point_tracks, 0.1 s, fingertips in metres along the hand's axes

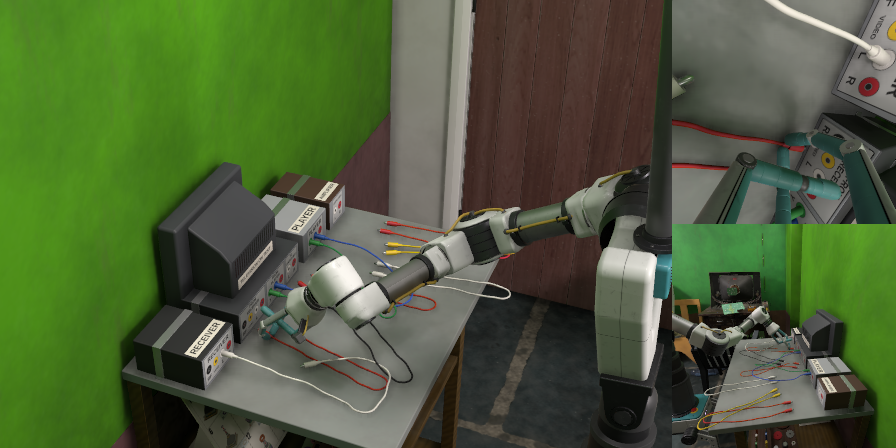R -137 238 2227, -48 45 75, -64 -77 5, 34, tips 0 53 154, 8 3 199, -8 3 199. Base. Camera 1454, -1 -83 -56
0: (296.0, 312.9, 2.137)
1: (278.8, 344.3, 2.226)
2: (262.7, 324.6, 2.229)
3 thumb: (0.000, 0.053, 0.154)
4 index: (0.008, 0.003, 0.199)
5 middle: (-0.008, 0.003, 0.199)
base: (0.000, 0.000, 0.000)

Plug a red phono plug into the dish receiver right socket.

0: (295.8, 312.7, 2.136)
1: (278.0, 343.4, 2.225)
2: (263.1, 325.1, 2.228)
4 index: (-0.005, 0.002, 0.195)
5 middle: (0.004, 0.003, 0.195)
